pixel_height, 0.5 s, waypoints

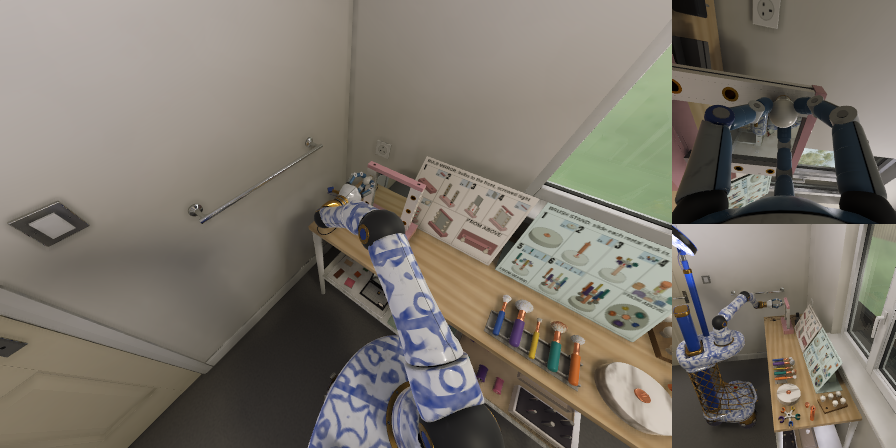R 120 576 707, 63 1 78, 28 -94 -21, 28, tips 0 -23 146, 19 10 146, -19 11 146. Base. Head 22 50. Camera 809, 0 77 64, 100 0 0

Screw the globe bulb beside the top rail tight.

R365180234583501601486t500513495i485492493m513490493 B500500500
